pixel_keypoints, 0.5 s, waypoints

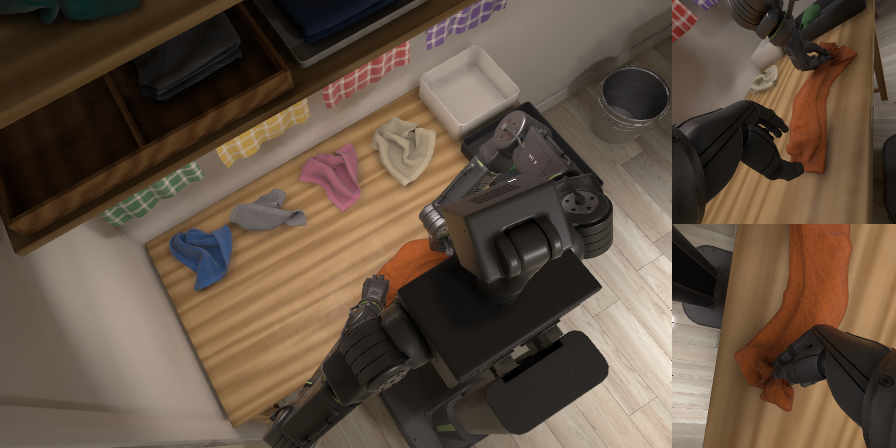R 336 66 1505, 80 21 56, -60 31 74, 0, tips 12 36 105, 19 44 106, 1 41 106, -11 38 102, -24 40 92. L 121 193 1418, 11 27 96, -23 94 -24, 46, tips 13 -10 104, 17 -68 105, 4 -69 105, -11 -69 102, -23 -71 92. Base. Camera 2288, -10 -36 -93

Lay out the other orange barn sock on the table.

R584521498616533502610535502t504527487i497482492m503493496r500503501l500502500 L543596500541626499547586500t500500500i500500500m500500500r500500500l500501500 B500500500
